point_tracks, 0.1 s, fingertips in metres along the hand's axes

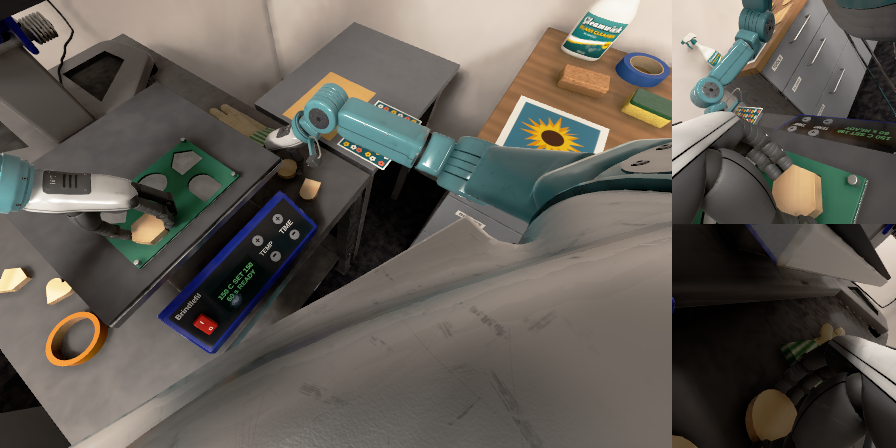R -125 -143 671, -2 43 90, -96 -27 11, 48, tips 15 15 124, 21 78 125, 4 78 125. L -301 4 423, 1 43 91, -92 36 -16, 47, tips 15 -15 124, 21 -77 125, 4 -78 125. Base. Head -30 64. Camera 1384, 0 -44 -90
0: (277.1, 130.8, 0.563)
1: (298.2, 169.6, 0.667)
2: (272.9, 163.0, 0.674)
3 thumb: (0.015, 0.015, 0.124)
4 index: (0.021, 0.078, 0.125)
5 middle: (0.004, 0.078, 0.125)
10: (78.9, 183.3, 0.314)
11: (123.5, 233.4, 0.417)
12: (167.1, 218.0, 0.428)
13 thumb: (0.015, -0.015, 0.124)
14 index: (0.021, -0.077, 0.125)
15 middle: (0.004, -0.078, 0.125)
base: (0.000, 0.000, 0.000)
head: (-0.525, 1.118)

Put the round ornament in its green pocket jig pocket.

0: (274.6, 120.8, 0.540)
1: (293.9, 161.8, 0.645)
2: (273.6, 156.6, 0.651)
3 thumb: (0.016, 0.027, 0.122)
4 index: (0.021, 0.070, 0.124)
5 middle: (0.004, 0.073, 0.124)
10: (80.6, 184.9, 0.315)
11: (124.0, 234.8, 0.419)
12: (169.1, 218.8, 0.430)
13 thumb: (0.016, -0.013, 0.124)
14 index: (0.021, -0.079, 0.125)
15 middle: (0.004, -0.080, 0.125)
